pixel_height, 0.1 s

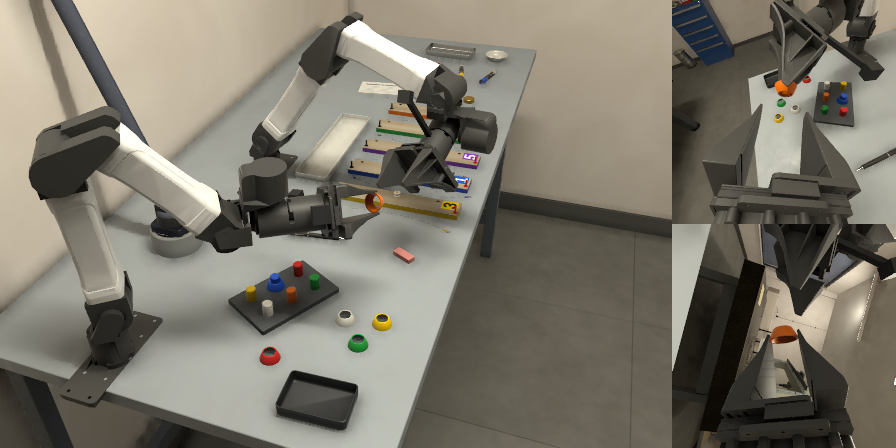R 42 615 917, 98 2 21, -8 -88 48, 34. L 81 605 969, -48 35 -81, -71 38 59, 54. Camera 809, -2 58 81, 100 3 0

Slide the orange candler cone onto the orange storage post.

R370197202505501497496 L392180204
